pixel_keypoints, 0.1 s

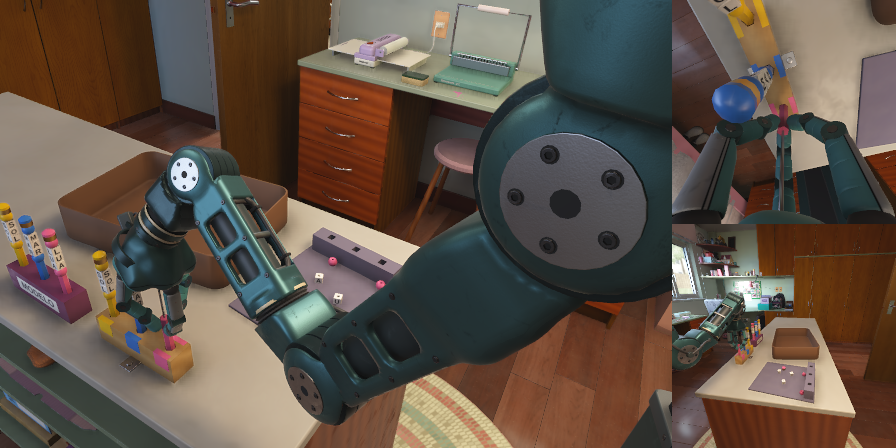R -237 137 686, -6 83 56, 98 -4 17, 7, tips 0 -14 151, 11 6 152, -8 4 153. Base. Camera 614, 6 -83 -56

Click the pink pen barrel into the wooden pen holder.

R319545502324646502339645500t500512494i485489490m514490490 B500500500
